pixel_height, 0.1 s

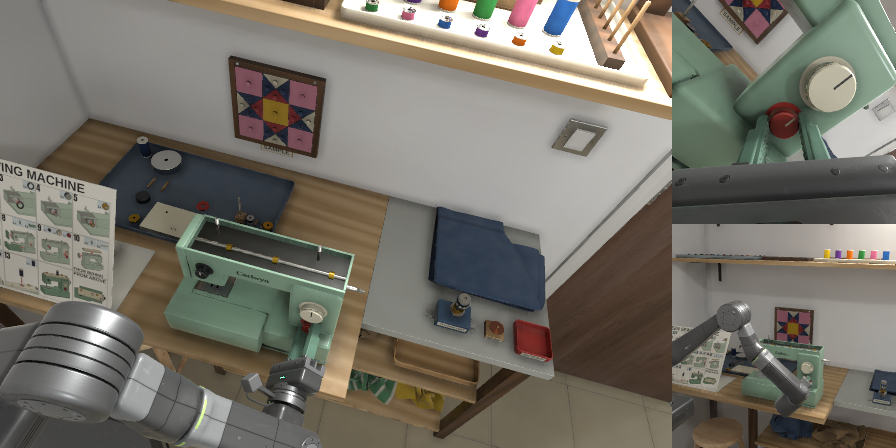R 39 772 358, 23 0 97, 57 -81 -14, 30. Base. Camera 892, 9 77 63, 99 -12 0

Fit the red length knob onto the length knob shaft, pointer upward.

R308329119501500500515
